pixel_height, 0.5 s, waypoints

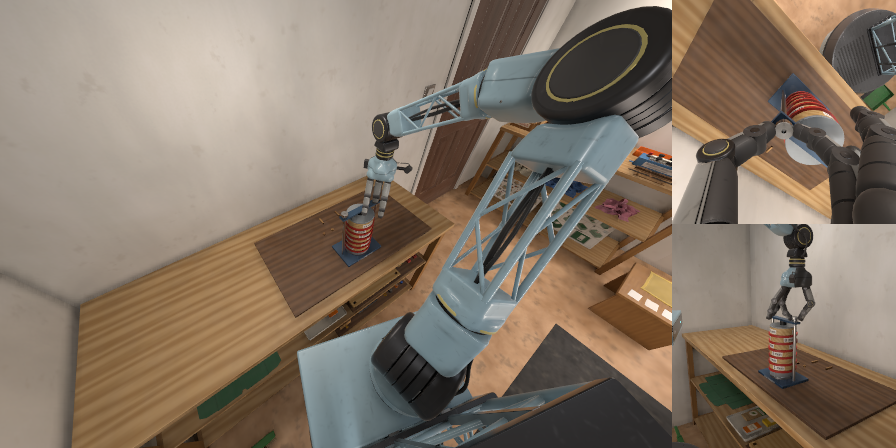R 162 587 680, -1 100 0, -27 -1 -96, 19, tips 0 -23 175, 30 95 176, 0 20 178, -30 101 174. Head -17 48. Camera 884, 0 74 67, 100 0 0

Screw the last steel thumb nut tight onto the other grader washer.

R376195297501520499485t500527488i500500500m500461479r500506495
